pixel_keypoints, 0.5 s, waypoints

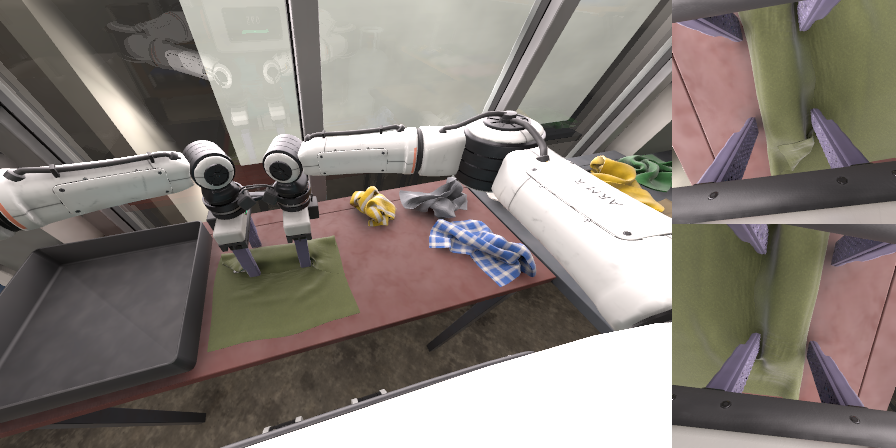R -81 64 559, 0 66 75, -19 -74 65, 65. L -197 80 544, 1 66 75, 19 73 -65, 74. Base. Head -14 49. Camera 1279, 0 -66 -75

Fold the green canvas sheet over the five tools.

R462488500469555508465519494 L402499498418568508419528491 B500500500 E496498
